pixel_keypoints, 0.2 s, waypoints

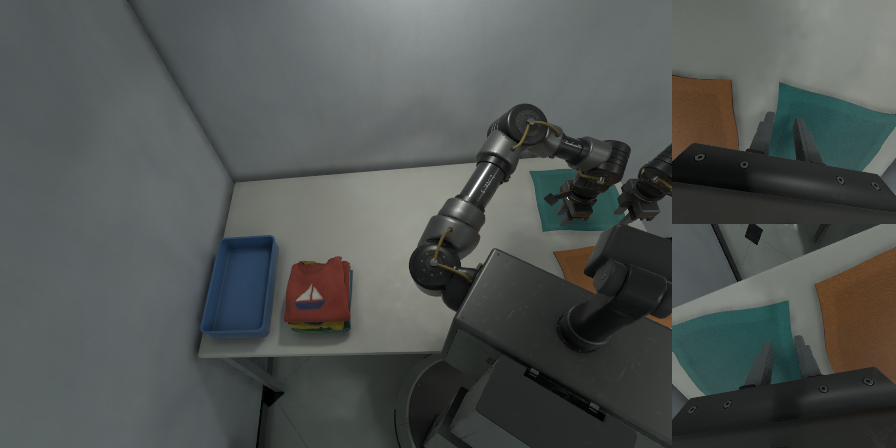R 848 -20 1091, 14 49 86, -10 87 -48, 30. L 691 -21 1119, 15 49 86, 6 -87 49, 27. Base. Camera 1074, -14 -55 -83

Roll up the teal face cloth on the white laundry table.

R801463519777485517782505517 L738463519720485517724504517 B500500500
